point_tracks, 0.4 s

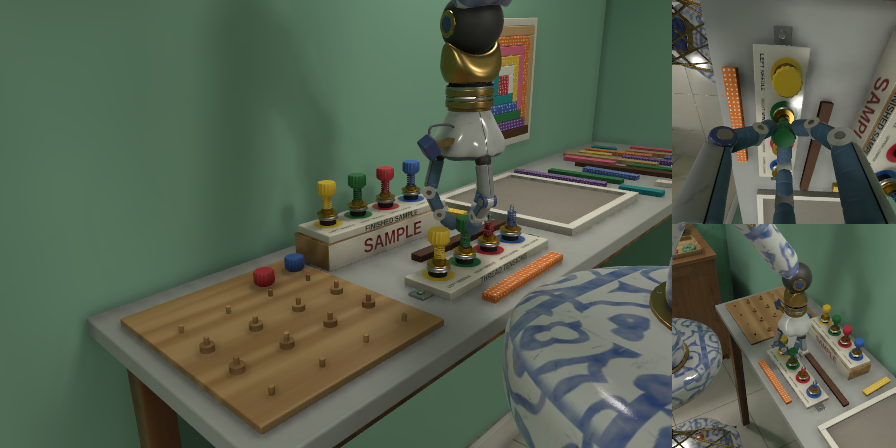R 175 -5 756, 5 95 32, -29 -29 91, 20, tips 0 -18 146, 15 9 145, -15 10 145. Base. Camera 314, -4 -95 -32
0: (467.4, 130.5, 0.718)
1: (472.3, 223.5, 0.738)
2: (457.5, 215.1, 0.774)
3: (0.000, -0.018, 0.146)
4: (0.015, 0.009, 0.145)
5: (-0.015, 0.010, 0.145)
base: (0.000, 0.000, 0.000)

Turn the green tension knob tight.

0: (467.8, 128.4, 0.717)
1: (461.6, 220.1, 0.745)
2: (468.9, 214.9, 0.764)
3: (0.000, 0.001, 0.135)
4: (-0.007, -0.005, 0.130)
5: (0.005, -0.006, 0.132)
